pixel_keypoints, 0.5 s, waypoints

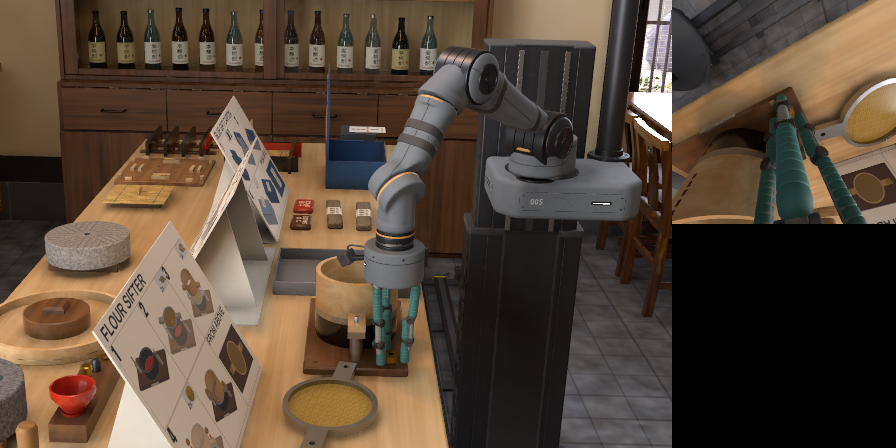R 94 221 1636, -2 94 33, 26 32 -91, 33. Base. Camera 772, 2 -95 -32

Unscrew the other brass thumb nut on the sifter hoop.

R556586498549671499559693496
